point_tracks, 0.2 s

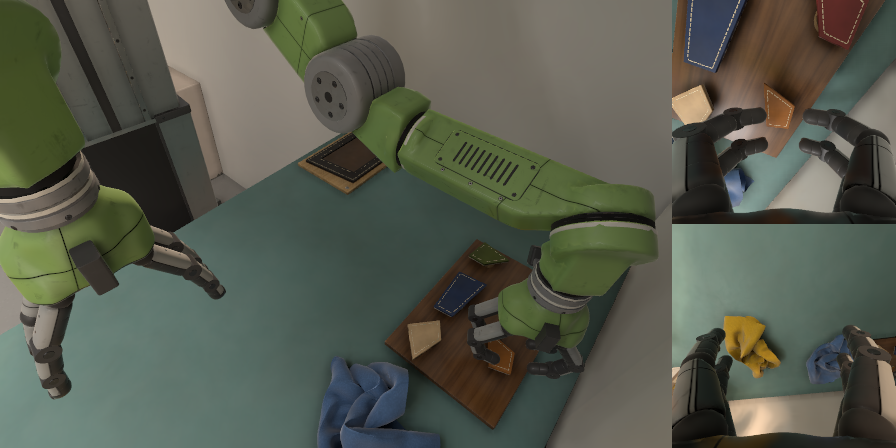R -191 90 362, 0 70 71, 75 -47 47, 126, tips 18 -74 147, 18 74 147, -18 74 147, -18 -74 147. L 242 181 527, 0 71 71, 96 20 -19, 35, tips 18 26 131, 18 -25 130, -18 -25 130, -18 25 131. Base. Camera 546, 0 -70 -71
0: (74.1, 231.3, 0.276)
1: (51.0, 367.3, 0.328)
2: (204.9, 276.9, 0.396)
3: (0.018, -0.074, 0.147)
4: (0.018, 0.074, 0.147)
5: (-0.018, 0.074, 0.147)
6: (-0.018, -0.074, 0.147)
10: (543.2, 305.8, 0.442)
11: (530.4, 358.7, 0.521)
12: (488.7, 348.3, 0.532)
13: (0.018, 0.026, 0.131)
14: (0.018, -0.025, 0.130)
15: (-0.018, -0.025, 0.130)
16: (-0.018, 0.025, 0.131)
base: (0.000, 0.000, 0.000)

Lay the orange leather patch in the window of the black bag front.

0: (74.0, 231.0, 0.277)
1: (50.9, 367.1, 0.328)
2: (204.9, 276.8, 0.396)
10: (540.8, 306.3, 0.445)
11: (528.4, 358.7, 0.525)
12: (486.9, 348.4, 0.535)
